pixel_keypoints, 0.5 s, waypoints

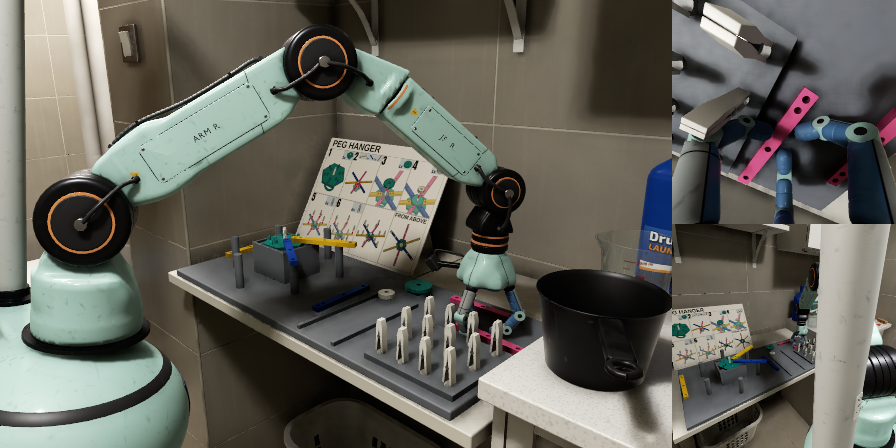R 247 187 976, -3 97 24, 75 -13 65, 27, tips 0 -22 133, 19 11 133, -18 11 132. Base. Camera 479, -2 -96 -28

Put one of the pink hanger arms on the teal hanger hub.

R651561507638665508652656505t500500500i500500500m500500500 B499500500
